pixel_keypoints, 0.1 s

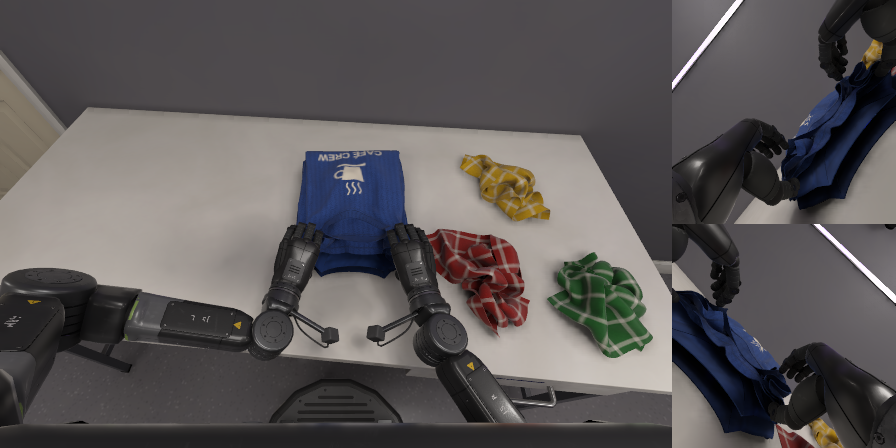R 134 51 678, 2 -24 97, -25 -94 -23, 45, tips 15 17 124, 22 77 125, 4 77 125, -12 77 122, -27 79 110. L -58 50 681, 2 -24 97, -34 91 23, 45, tips 15 -17 124, 21 -77 126, 4 -77 126, -13 -77 122, -28 -79 109. Base. Head 0 54. Camera 1474, 0 -58 -81

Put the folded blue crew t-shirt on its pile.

R574574474565569479557521482t501491501i500500500m500500500r500500500l500500500 L465570474466565479477520482t500506500i500500500m500500500r500500500l500500500 B500500500
